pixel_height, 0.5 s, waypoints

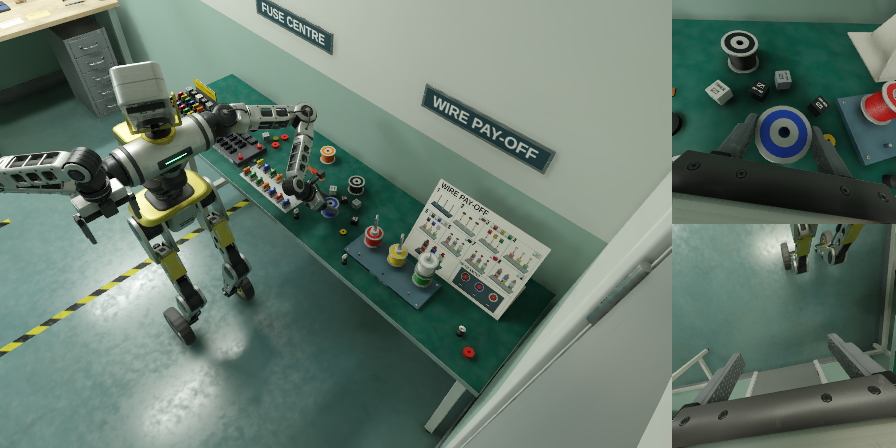R -521 878 709, 0 100 0, 71 0 71, 110. L 35 1233 1134, 65 71 27, 39 0 -92, 68. Base. Camera 1315, 3 77 64, 100 -4 0

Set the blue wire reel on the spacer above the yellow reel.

R115225437 L361202215500535499492 B500500500
